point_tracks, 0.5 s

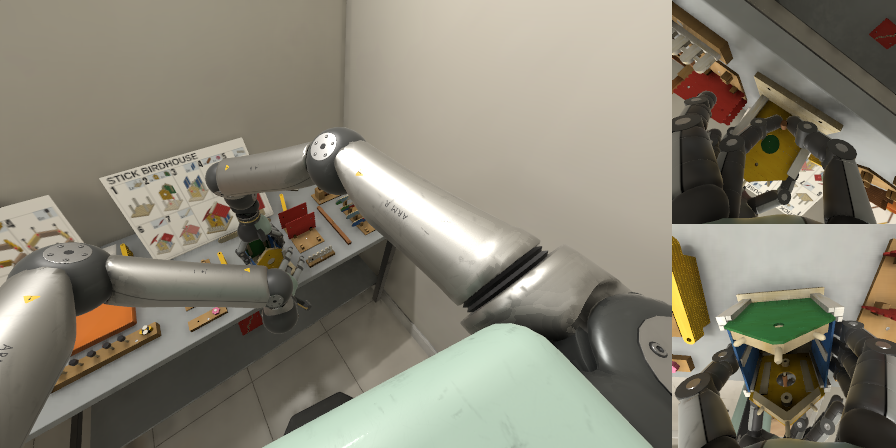R -234 84 756, 1 67 74, 73 -51 46, 90, tips 0 -55 145, 23 51 146, 0 53 146, -23 51 147. L -173 156 729, -24 -15 96, -63 78 -3, 2, tips 0 11 144, 23 -78 145, 0 -9 146, -23 -81 144. Base. Camera 682, 0 -67 -74
0: (251.5, 224.0, 0.667)
1: (245.9, 259.3, 0.731)
2: (276.1, 239.9, 0.781)
3: (0.000, -0.055, 0.145)
4: (0.023, 0.051, 0.146)
5: (0.000, 0.053, 0.146)
6: (-0.023, 0.051, 0.147)
10: (279.1, 290.6, 0.614)
11: (276.3, 276.9, 0.729)
12: (280.9, 271.2, 0.729)
13: (0.000, 0.011, 0.144)
14: (0.023, -0.078, 0.145)
15: (0.000, -0.009, 0.146)
16: (-0.023, -0.081, 0.144)
base: (0.000, 0.000, 0.000)

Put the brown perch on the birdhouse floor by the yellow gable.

0: (251.6, 223.9, 0.667)
1: (248.1, 257.9, 0.734)
2: (274.2, 241.2, 0.778)
3: (0.000, -0.036, 0.145)
4: (0.023, 0.044, 0.147)
5: (0.000, 0.037, 0.147)
6: (-0.023, 0.044, 0.147)
10: (277.6, 289.0, 0.621)
11: (275.4, 274.3, 0.735)
12: (279.8, 269.4, 0.736)
13: (0.000, 0.004, 0.141)
15: (0.000, 0.003, 0.141)
